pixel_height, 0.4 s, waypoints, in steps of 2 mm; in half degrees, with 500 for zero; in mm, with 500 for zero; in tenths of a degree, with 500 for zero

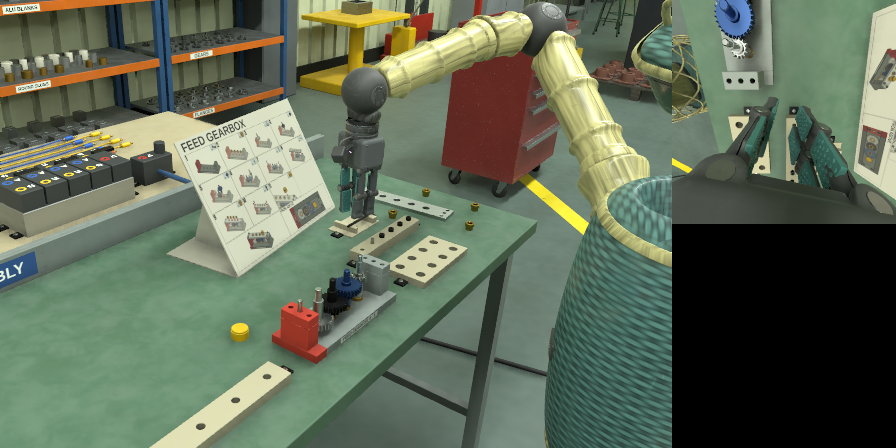R 66 540 1210, 0 100 -1, -60 0 80, 26. Base. Camera 1527, 2 44 90, 100 -4 0

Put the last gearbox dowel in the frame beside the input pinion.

R369202479501497499500 B500500500
